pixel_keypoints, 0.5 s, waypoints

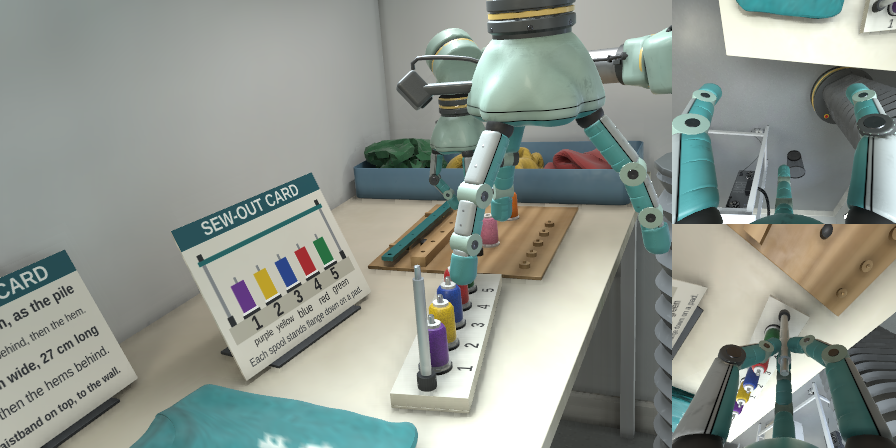R 215 -38 1217, 11 95 29, 93 0 -37, 8, tips 0 -12 146, 12 6 146, -10 6 146. L 154 8 551, 11 95 29, -12 -28 95, 142, tips 0 82 147, 71 -41 147, -71 -41 147. Camera 506, -11 -95 -29

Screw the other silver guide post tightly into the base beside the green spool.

R622360500625463504627467497t501511494i486492492m514493491 L694276501664472501748566501
